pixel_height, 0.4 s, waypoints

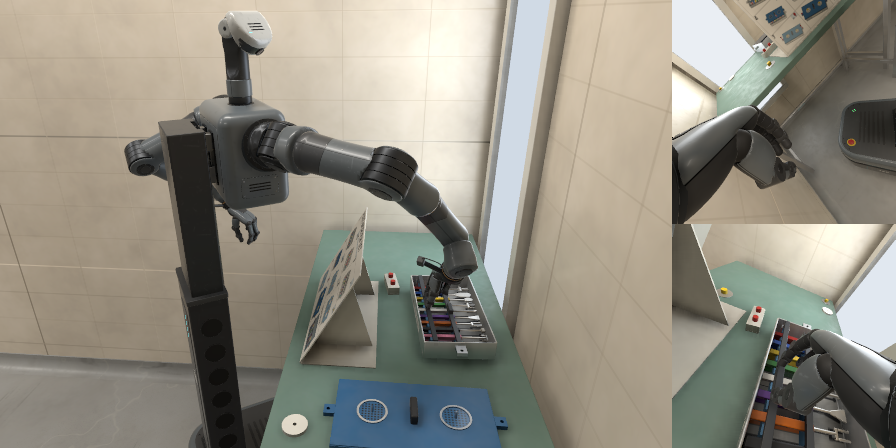R 255 737 1132, -27 96 2, 24 4 97, 17, tips 16 25 123, 26 74 124, 6 45 64, -14 43 57. L -353 780 1628, 0 100 0, -94 0 34, 19, tips 17 -29 123, 25 -65 124, 6 -64 124, -13 -40 67. Base. Camera 810, 0 40 91, 100 1 0

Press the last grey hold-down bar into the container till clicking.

R428303058499501500484t509542480i496457479m500500500r500500500 L244238030500500500501t501500500i500500500m500500500r500500500 B500500500
